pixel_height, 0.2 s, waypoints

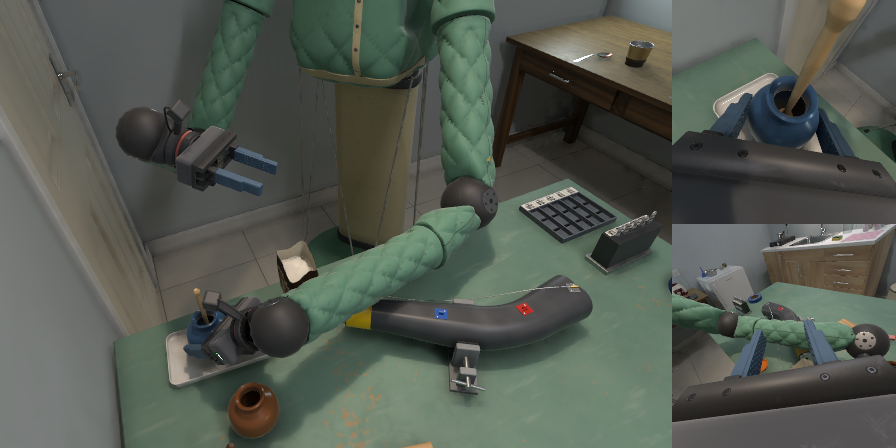R -126 399 579, 93 22 -29, -29 0 -96, 50. L -248 665 476, -73 57 38, 46 0 89, 78. Camera 719, -1 65 76, 100 2 0

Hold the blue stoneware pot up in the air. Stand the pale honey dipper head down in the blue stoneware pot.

R262176320 L208333045500500500490
